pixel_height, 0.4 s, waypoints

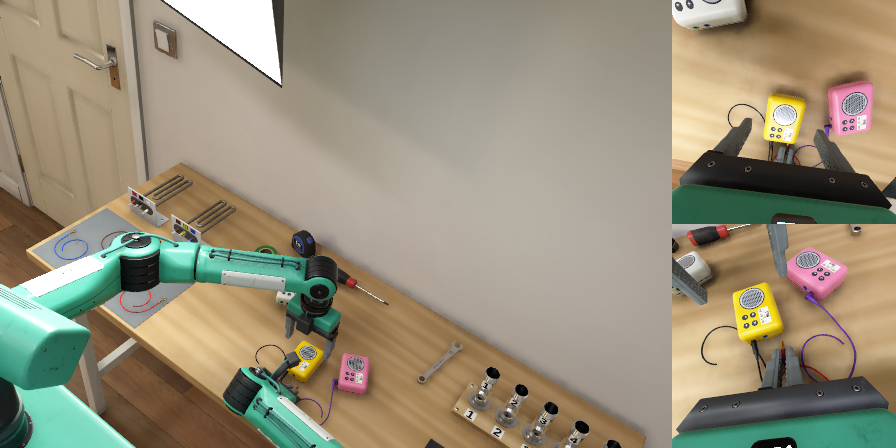R 48 1197 787, 43 74 52, 76 1 -65, 7. L 79 1134 876, -2 100 -4, 86 0 -52, 91. Camera 1213, 8 66 75, 99 -13 0

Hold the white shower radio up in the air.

R288382045500500500494 L306334080500500500516
